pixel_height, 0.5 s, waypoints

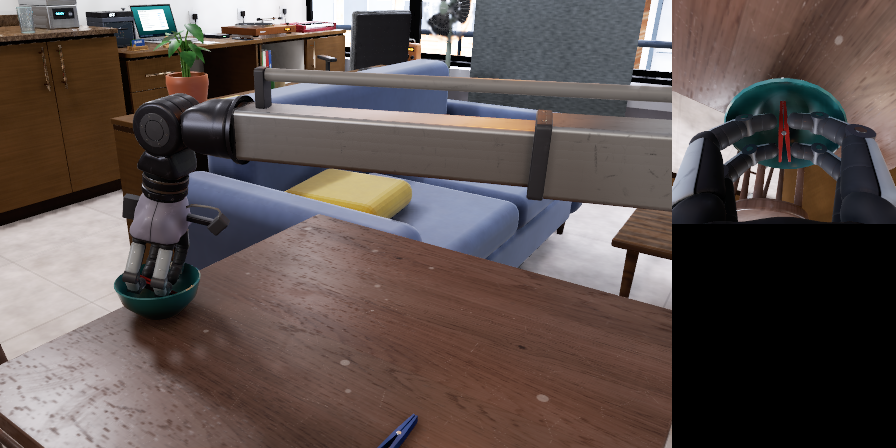R -259 412 770, -20 98 6, -7 5 -100, 9, tips 18 -14 130, 18 11 130, -18 15 130, -18 -15 131. Camera 449, 0 38 93, 100 0 0

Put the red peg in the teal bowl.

R155286037500500500507t500498500i500504500m500501500r500499500
